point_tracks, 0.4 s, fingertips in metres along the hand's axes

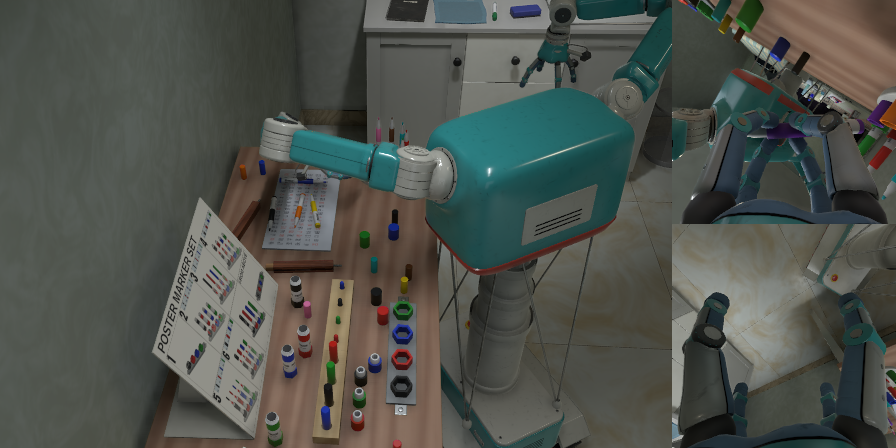R 593 -399 1914, 3 73 68, -99 10 -6, 126, tips 0 -73 123, 72 0 123, 0 72 123, -72 0 123. L 35 -141 1815, 81 56 -19, -13 49 86, 20, tips 0 16 123, 16 0 122, 0 -17 122, -17 0 123. Base. Camera 1259, -4 -73 -68
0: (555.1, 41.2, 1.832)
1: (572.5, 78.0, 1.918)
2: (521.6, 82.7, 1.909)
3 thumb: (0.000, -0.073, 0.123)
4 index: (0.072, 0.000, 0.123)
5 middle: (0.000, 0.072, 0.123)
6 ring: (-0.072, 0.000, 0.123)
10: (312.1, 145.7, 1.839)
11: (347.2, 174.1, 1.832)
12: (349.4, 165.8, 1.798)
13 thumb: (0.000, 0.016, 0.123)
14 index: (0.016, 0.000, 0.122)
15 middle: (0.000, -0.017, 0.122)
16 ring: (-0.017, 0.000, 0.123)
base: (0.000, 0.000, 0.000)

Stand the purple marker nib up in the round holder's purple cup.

0: (555.1, 41.3, 1.831)
1: (572.6, 78.0, 1.918)
2: (521.7, 82.7, 1.909)
10: (319.1, 146.8, 1.848)
11: (360.4, 163.3, 1.836)
12: (361.9, 155.7, 1.820)
13 thumb: (0.000, 0.005, 0.117)
14 index: (0.003, 0.000, 0.115)
15 middle: (0.000, -0.002, 0.115)
16 ring: (0.000, 0.000, 0.114)
